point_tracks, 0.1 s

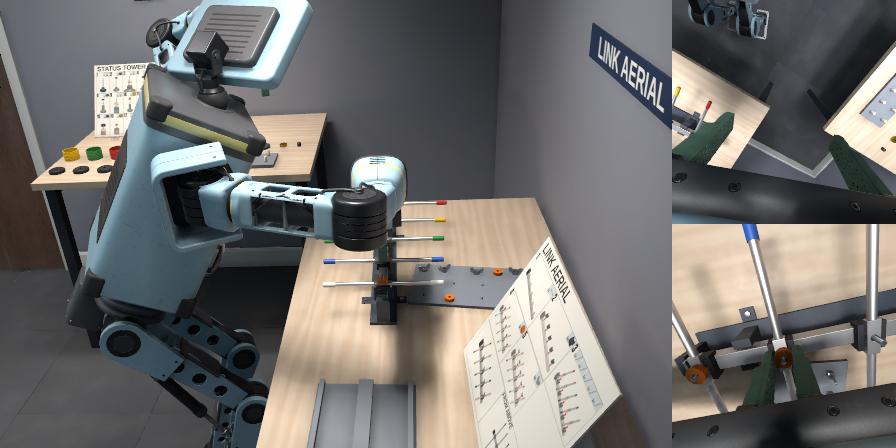R 109 69 1533, 7 89 46, 7 -46 88, 19. L -209 -387 1855, 7 89 46, -27 -43 86, 110. Base. Camera 1628, -7 -89 -46
0: (380.0, 206.6, 1.478)
1: (382.0, 257.2, 1.515)
2: (382.1, 248.7, 1.550)
10: (255.2, 42.2, 1.800)
11: (256.8, 79.9, 1.911)
12: (264.6, 91.3, 1.798)
base: (0.000, 0.000, 0.000)

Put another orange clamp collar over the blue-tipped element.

0: (380.1, 207.5, 1.479)
1: (382.0, 256.0, 1.525)
2: (382.1, 251.6, 1.543)
10: (255.3, 42.3, 1.800)
11: (256.9, 79.9, 1.911)
12: (264.7, 91.3, 1.798)
